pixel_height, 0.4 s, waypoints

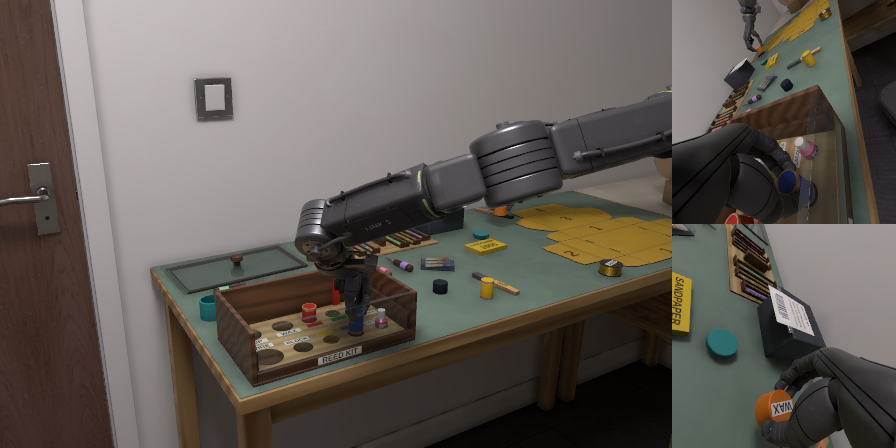R 442 438 1514, 4 99 13, -96 0 27, 30, tips 13 19 104, 20 61 105, 5 62 105, -9 36 47, -18 35 43. L 33 445 898, 4 100 -1, -40 1 -91, 19, tips 13 -23 104, 20 -54 105, 6 -55 105, -8 -35 48, -18 -35 43. Base. Camera 500, 0 31 95, 100 0 0

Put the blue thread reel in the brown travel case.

R500205062500500500485t500510498i499496499m500493498r500499500l500500500 L355315046500500500485t501486496i499508498m500506498r500500500l500500500 B500500500
